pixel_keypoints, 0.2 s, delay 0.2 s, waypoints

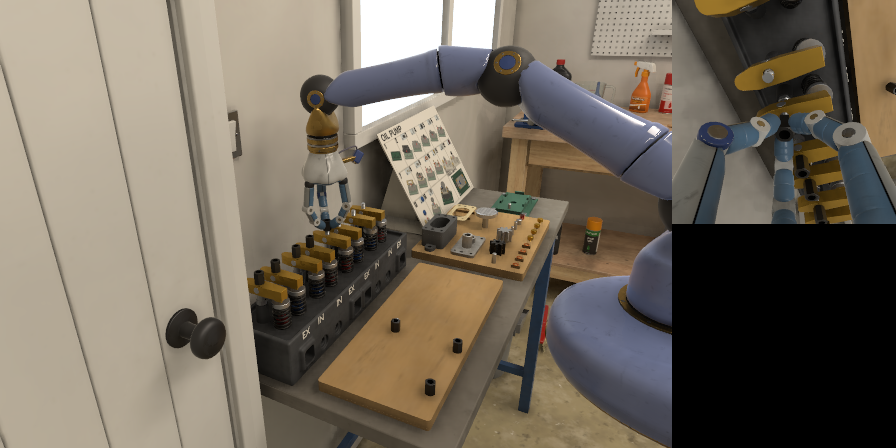R -19 -6 1046, 4 91 41, 20 40 -90, 10, tips 0 -12 146, 12 7 146, -12 7 146. Base. Camera 594, -3 -92 -40

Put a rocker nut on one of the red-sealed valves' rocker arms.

R487414502490495498489500507t500514492i482489488m519489488 B500500500
